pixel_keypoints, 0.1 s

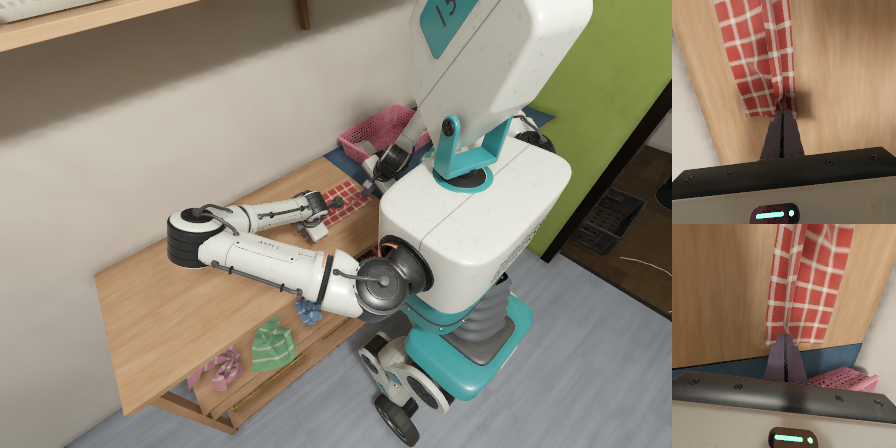R 106 -109 1077, -22 29 93, -57 -81 11, 2. L -102 25 982, -18 26 95, 57 81 -12, 2. Base. Camera 773, -9 -66 -75

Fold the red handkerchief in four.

R540432503529456503528452502 L470495505470516504464504505 B500500500
